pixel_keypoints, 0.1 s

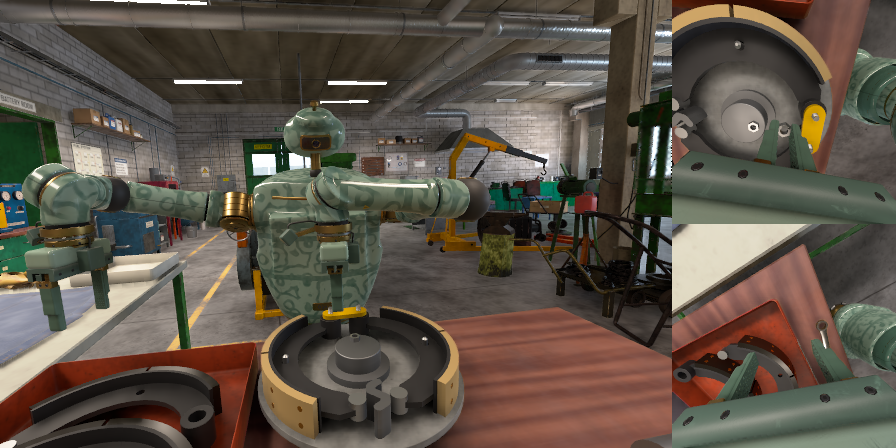R -442 153 534, 4 99 14, 9 -14 98, 74. L 3 148 583, 6 99 12, 1 -12 99, 16. Base. Camera 358, -4 -99 -14

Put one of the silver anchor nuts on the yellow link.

R236529500 L490519562493604547494608576 B500500500
